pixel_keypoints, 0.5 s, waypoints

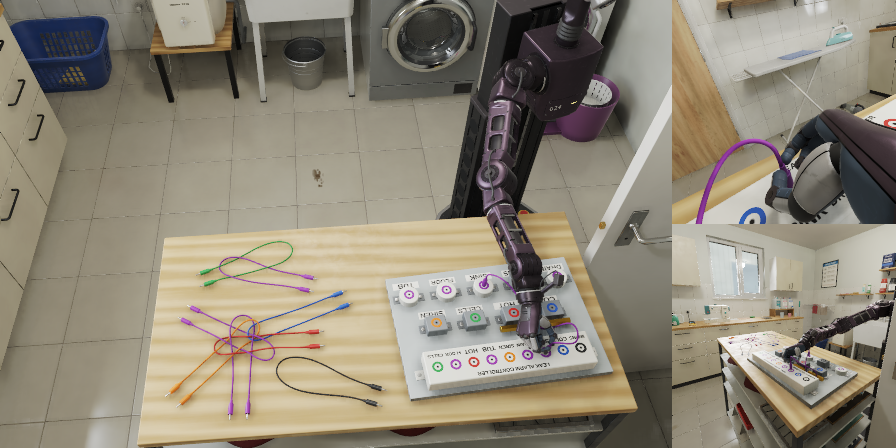R 506 296 1442, 61 78 13, -66 59 -47, 2, tips 14 27 90, 15 48 92, 6 37 62, -8 33 55, -18 33 50. Base. Camera 1427, -3 -61 -79

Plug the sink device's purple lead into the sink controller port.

R683627500713682499711688501t502511494i503487493m500500497r500500498l500500498 B500500500
